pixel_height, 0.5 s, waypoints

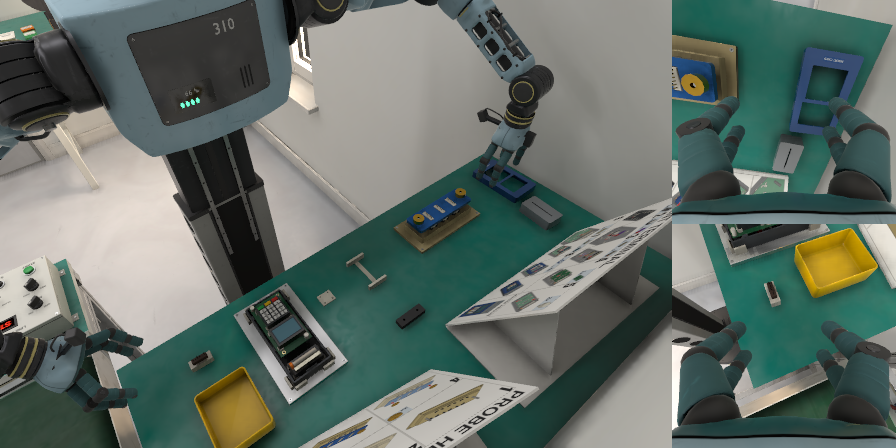R -404 665 288, 65 74 16, 24 0 -97, 78, tips 19 -47 131, 19 47 131, -19 47 131, -19 -47 131. L 366 650 776, -5 100 4, 71 1 70, 93, tips 19 55 131, 19 -54 131, -19 -55 131, -19 54 131. Base. Camera 741, -4 73 68, 100 6 0

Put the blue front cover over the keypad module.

R126370076500500501501t500500500i500500500m500500500r500500500 L507164059495517494501t500500500i500500500m500500500r500500500 B500500500
